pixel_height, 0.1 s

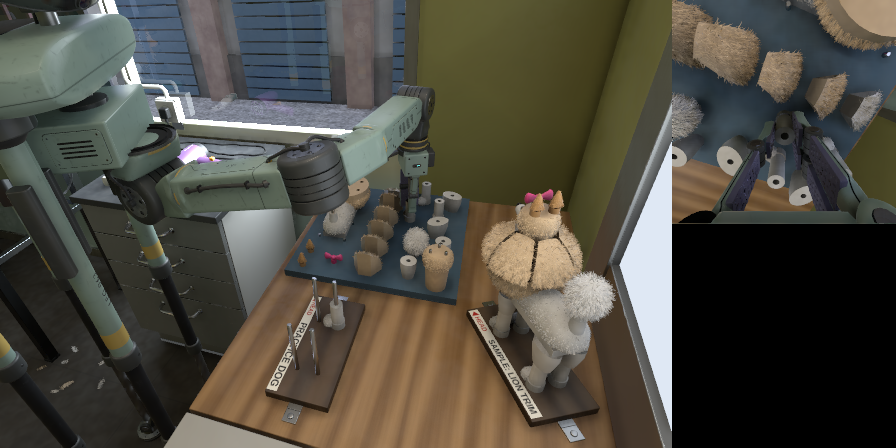R 145 560 871, 0 100 0, -6 0 100, 21. Base. Camera 631, -4 57 82, 100 7 0

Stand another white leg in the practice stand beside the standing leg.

R410190103500500500497
